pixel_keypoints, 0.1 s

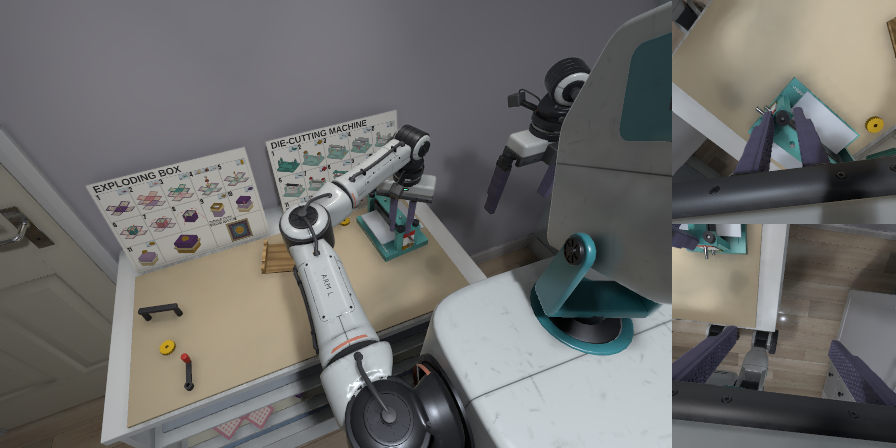R 399 -56 750, 5 69 72, 94 -27 19, 128. L 169 7 898, 5 68 73, -96 -17 22, 28. Base. Camera 784, -6 -69 -73

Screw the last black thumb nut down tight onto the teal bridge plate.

R699391499650473499707447499 L567451500554504491572500508 B500500500
